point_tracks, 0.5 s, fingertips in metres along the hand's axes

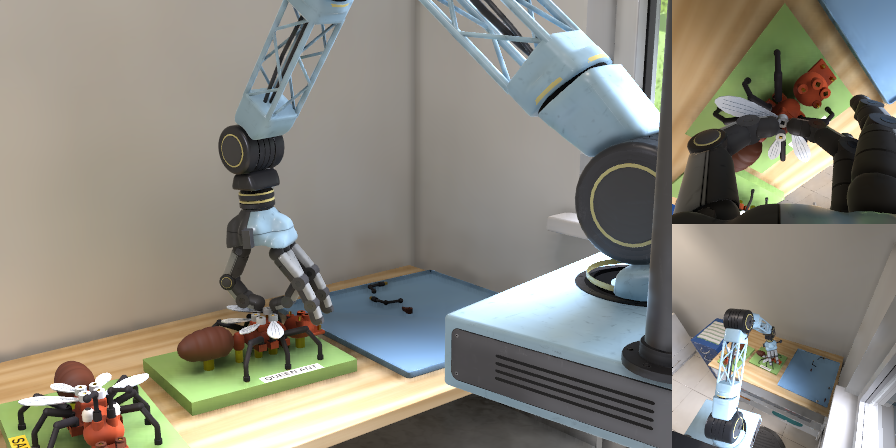R -116 143 1474, 8 97 21, 96 -2 -28, 8, tips 0 -18 158, 30 95 176, 0 13 160, -30 95 176. Camera 1361, -2 -97 -23
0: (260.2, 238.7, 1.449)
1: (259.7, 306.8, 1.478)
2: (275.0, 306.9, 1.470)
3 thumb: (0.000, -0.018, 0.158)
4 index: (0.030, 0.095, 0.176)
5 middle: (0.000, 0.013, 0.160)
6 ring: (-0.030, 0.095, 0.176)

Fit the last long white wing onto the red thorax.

0: (261.1, 247.3, 1.452)
1: (262.4, 314.9, 1.480)
2: (273.3, 315.1, 1.475)
3 thumb: (0.000, -0.010, 0.154)
5 middle: (0.000, 0.002, 0.153)
